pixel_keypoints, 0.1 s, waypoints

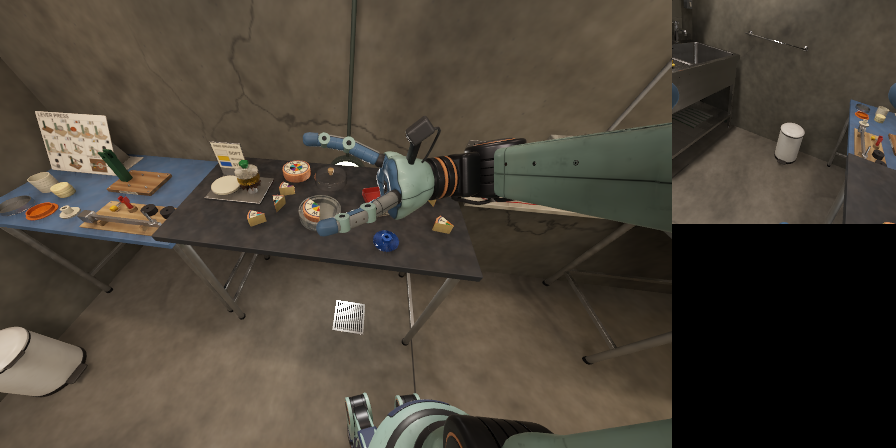R -19 -37 312, -98 17 -5, -13 -49 86, 142, tips 0 -82 147, 71 41 147, -71 41 147. Base. Camera 628, 0 -68 -73

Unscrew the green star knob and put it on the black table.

R568437496 B504505498
